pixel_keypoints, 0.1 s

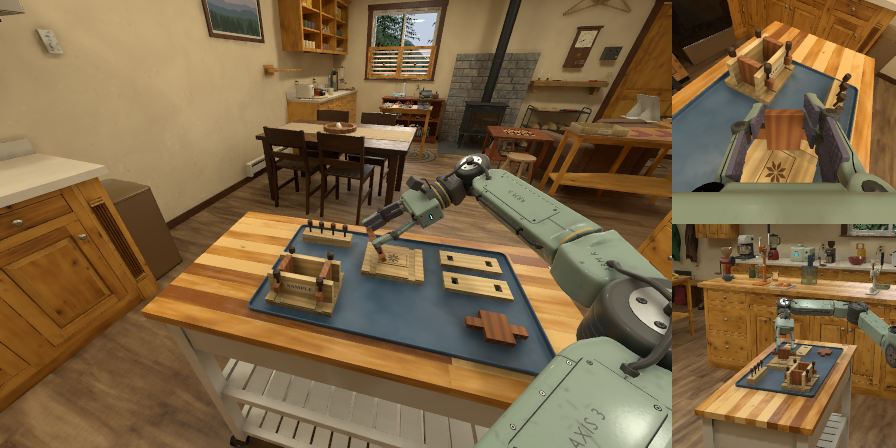R 96 20 585, -84 51 21, -20 -63 75, 49. Base. Camera 1365, 0 -84 -54

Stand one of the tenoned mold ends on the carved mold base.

R582476504536518534534495528
